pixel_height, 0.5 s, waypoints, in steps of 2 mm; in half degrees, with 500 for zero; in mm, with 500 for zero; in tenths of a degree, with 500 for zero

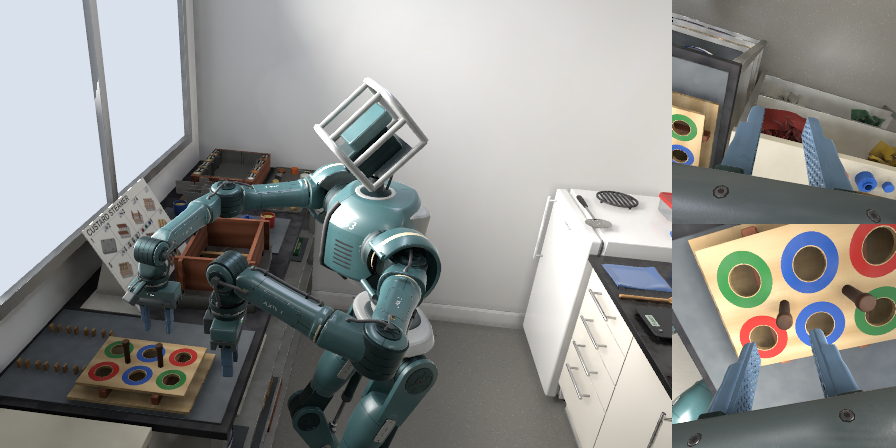R -376 865 1143, 0 100 0, -99 0 12, 44. L -159 752 889, 0 100 0, -4 0 -100, 34. Base. Camera 1838, 3 44 90, 100 -6 0

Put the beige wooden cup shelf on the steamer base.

R159351449500499501500 L229362543 B500500500
